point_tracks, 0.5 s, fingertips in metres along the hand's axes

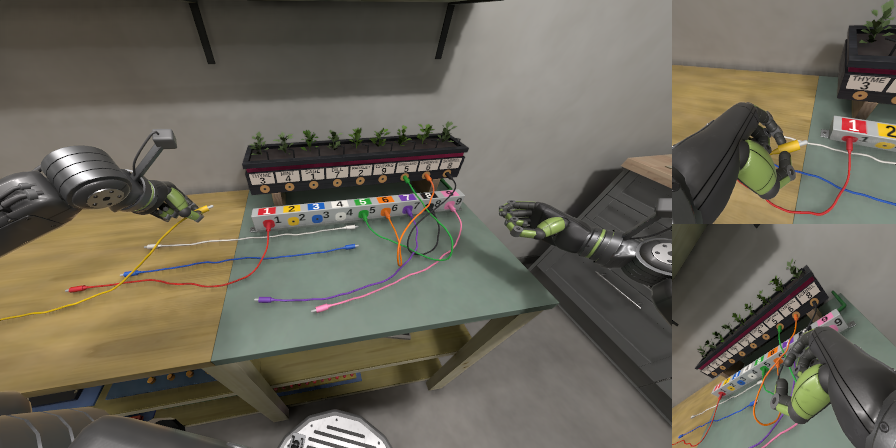R 357 -10 487, -96 4 27, 18 -66 73, 9, tips 17 30 106, 18 65 108, 6 43 74, -9 40 66, -21 39 59. L -309 -20 512, 38 50 78, 67 43 -60, 1, tips 17 -35 106, 19 -58 107, 7 -45 63, -10 -43 56, -22 -42 51. Base. Camera 504, 0 -74 -68
0: (567.5, 216.2, 0.455)
1: (501.3, 222.9, 0.477)
2: (496.7, 214.4, 0.498)
3 thumb: (0.017, 0.030, 0.106)
4 index: (0.018, 0.065, 0.108)
5 middle: (0.006, 0.043, 0.074)
6 ring: (-0.009, 0.040, 0.066)
7 little: (-0.021, 0.039, 0.059)
10: (145.0, 180.5, 0.419)
11: (201.2, 216.2, 0.506)
12: (198.4, 212.4, 0.519)
13 thumb: (0.017, -0.035, 0.106)
14 index: (0.019, -0.058, 0.107)
15 middle: (0.007, -0.045, 0.063)
16 ring: (-0.010, -0.043, 0.056)
17 little: (-0.022, -0.042, 0.051)
base: (0.000, 0.000, 0.000)

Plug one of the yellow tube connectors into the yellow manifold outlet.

0: (567.2, 216.1, 0.455)
1: (501.1, 222.9, 0.477)
2: (496.4, 214.4, 0.498)
4 index: (0.017, 0.064, 0.108)
6 ring: (-0.010, 0.040, 0.065)
7 little: (-0.022, 0.039, 0.059)
10: (145.4, 180.1, 0.415)
11: (201.6, 216.4, 0.502)
12: (199.0, 212.8, 0.514)
13 thumb: (0.018, -0.038, 0.105)
14 index: (0.019, -0.054, 0.105)
17 little: (-0.021, -0.042, 0.051)
